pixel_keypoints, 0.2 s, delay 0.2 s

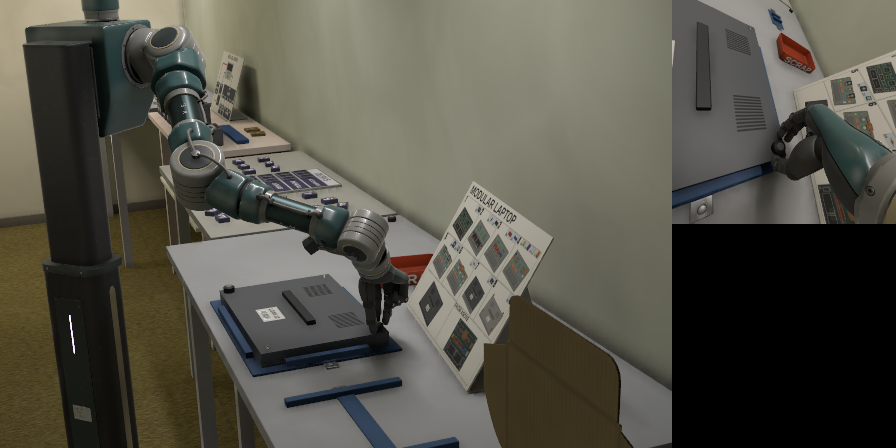R 75 177 1723, 5 96 28, 34 -28 90, 30, tips 15 24 124, 23 69 125, 6 69 125, -10 40 66, -22 39 60. Base. Camera 704, -4 -96 -28

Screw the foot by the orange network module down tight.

R538552498537651503543639497t500505500i500493500m500493500r500500499l500500499 B500500500
